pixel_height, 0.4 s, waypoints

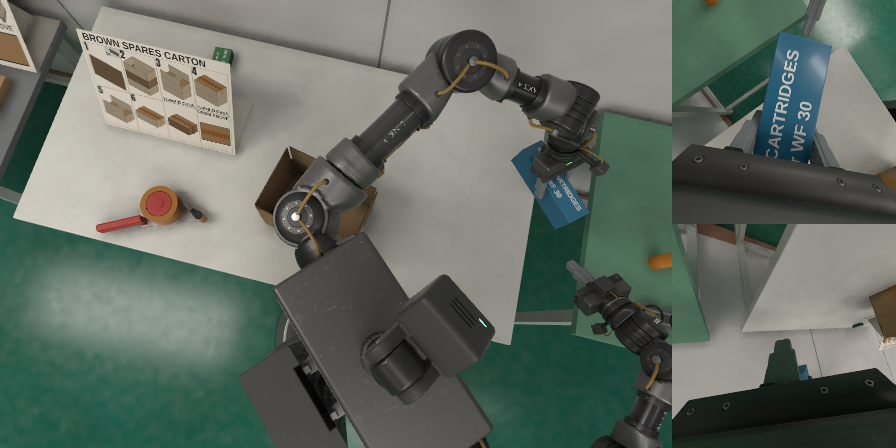R 584 1085 131, -31 58 76, -93 0 -38, 0. L 510 1004 311, 19 91 -38, -89 0 -46, 55. Base. Camera 1271, 0 98 22, 100 0 0

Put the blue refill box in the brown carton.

R571266187500500500500 L550186269500500500490 B466498558
